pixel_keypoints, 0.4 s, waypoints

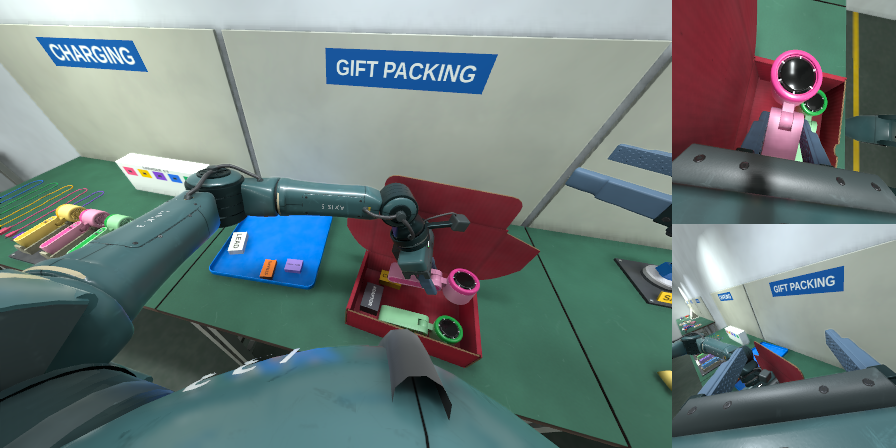R 328 -70 271, -51 -55 67, 86 -35 37, 110. L 207 121 486, 49 74 46, -36 65 -67, 40. Base. Camera 1354, 0 -71 -70

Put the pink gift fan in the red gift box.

R902491500 L575537540591607543593576531 B500500500
